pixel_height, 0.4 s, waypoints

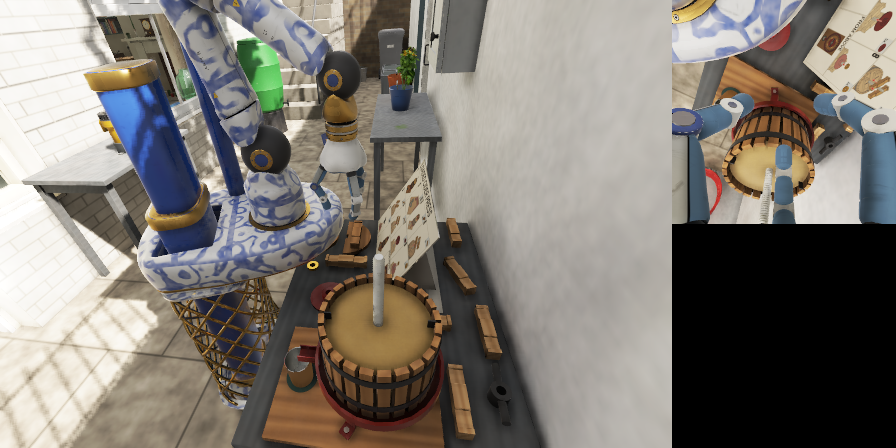R -6 346 550, -2 100 0, 99 1 -15, 62, tips 0 -39 147, 34 19 146, -34 19 147. Base. Camera 701, -4 58 81, 100 8 0

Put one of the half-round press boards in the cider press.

R345172391500500500501t500500500i500500500m500500500 B500500500
